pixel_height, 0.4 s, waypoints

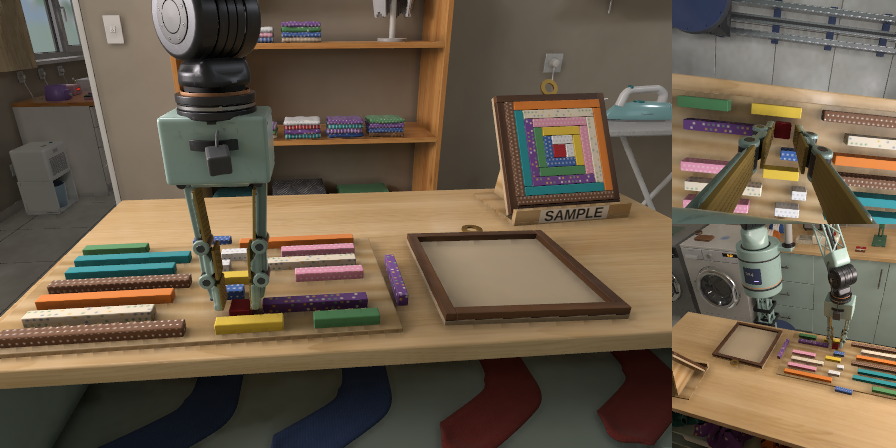R -137 322 517, 0 100 0, -100 0 -6, 36. Base. Camera 371, 0 40 92, 100 0 0

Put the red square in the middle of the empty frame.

R237297035500500500500
